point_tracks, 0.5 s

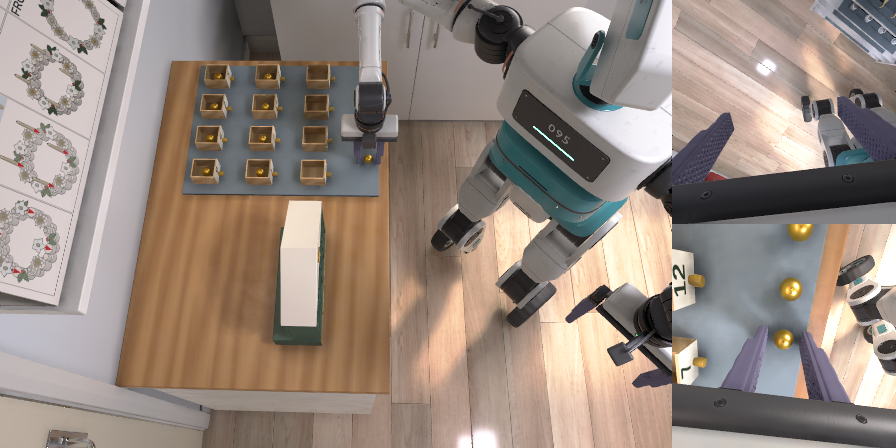R 83 -167 1425, 4 38 92, 100 2 -5, 40. L 446 202 921, 3 39 92, -65 -69 31, 128. Base. Camera 2126, -3 -39 -92
0: (368.4, 132.0, 1.314)
1: (355.6, 157.1, 1.426)
2: (379.3, 157.4, 1.423)
10: (640.2, 330.8, 0.811)
11: (570.9, 312.6, 0.944)
12: (643.0, 381.1, 0.898)
base: (0.000, 0.000, 0.000)

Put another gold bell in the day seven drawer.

0: (368.3, 132.0, 1.314)
1: (363.4, 157.2, 1.425)
2: (371.4, 157.3, 1.424)
